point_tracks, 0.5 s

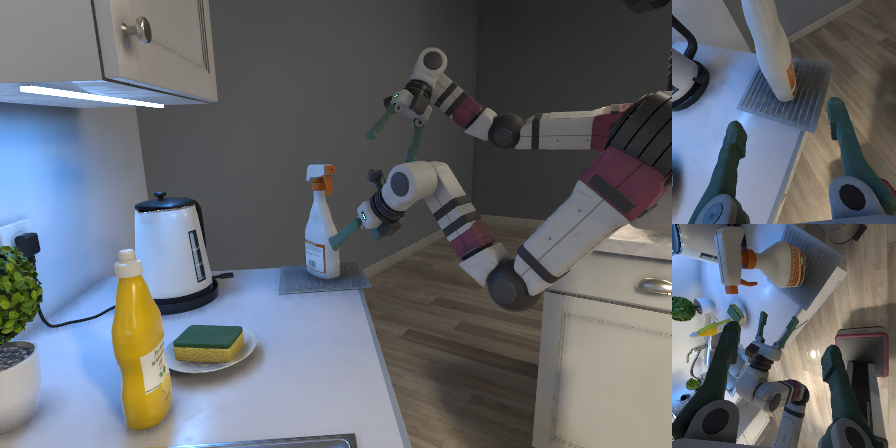R 129 -176 977, -43 90 -7, 83 42 37, 100. L 44 29 915, -43 50 76, 81 -16 56, 100. Camera 365, -4 -97 -23
0: (413.2, 99.4, 0.985)
1: (370.3, 132.7, 0.954)
2: (411.4, 158.3, 0.999)
10: (384.5, 207.2, 0.824)
11: (376.9, 231.9, 0.949)
12: (332.8, 241.8, 0.881)

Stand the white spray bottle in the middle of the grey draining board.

0: (413.0, 99.5, 0.985)
1: (370.1, 132.8, 0.955)
2: (411.1, 158.4, 0.999)
10: (390.0, 204.9, 0.809)
11: (381.9, 230.6, 0.933)
12: (337.4, 240.6, 0.866)
